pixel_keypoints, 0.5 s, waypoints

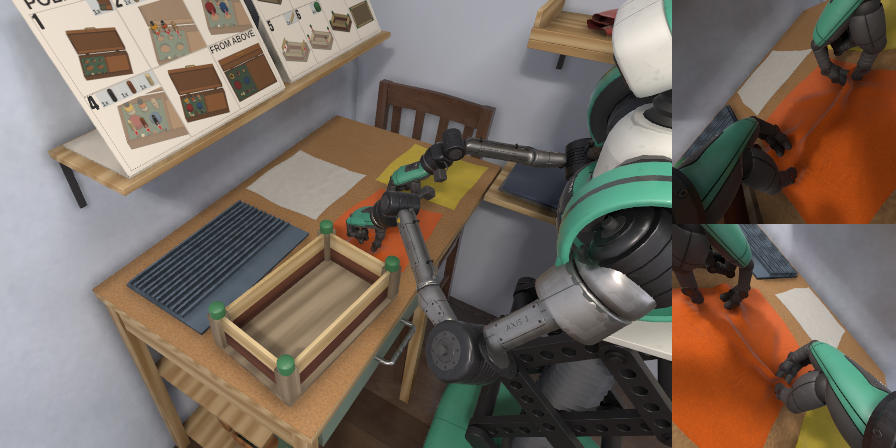R 179 -50 1245, 1 76 65, -97 -16 20, 3, tips 15 40 122, 23 58 124, 6 57 124, -10 41 58, -22 41 52. L 80 45 1132, -1 75 66, 58 54 -61, 25, tips 15 -27 124, 24 -69 126, 6 -66 125, -10 -40 66, -21 -39 60. Base. Camera 1585, 0 -76 -65

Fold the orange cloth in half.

R569415500570472500560470501t500496502i500501501m500502501r500499503l501499503 L534466497541537488522510505t500519500i499486499m500486500r500500500l500500500 B500500500
